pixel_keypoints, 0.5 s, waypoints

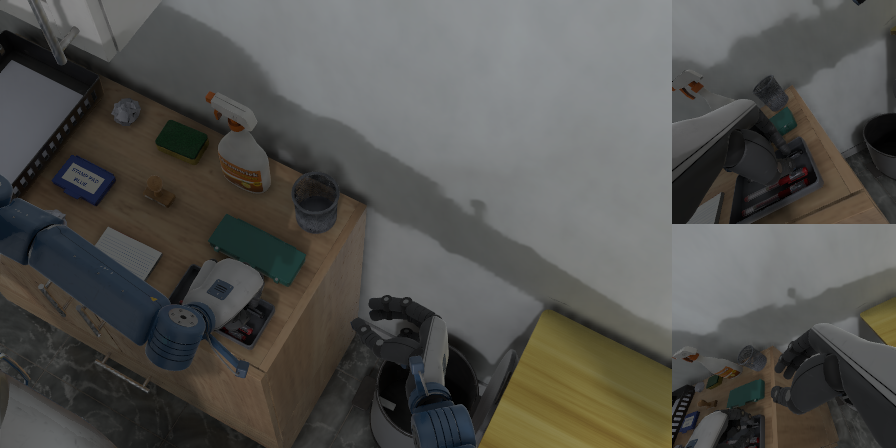R 59 161 1477, -73 -29 62, 67 -48 57, 24, tips 21 44 177, 34 90 178, 9 89 178, -14 57 94, -30 55 84. L -166 159 1646, 6 31 95, -45 86 -25, 0, tips 21 -52 176, 23 -81 178, 9 -62 105, -14 -57 94, -30 -55 84. Camera 2382, 0 -43 -90

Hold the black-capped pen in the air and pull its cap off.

R589679500526649501541630499t500499500i500499500m500500500r500500500l500500500 L401602501t500500500i500500500m500500500r500500500l500500500
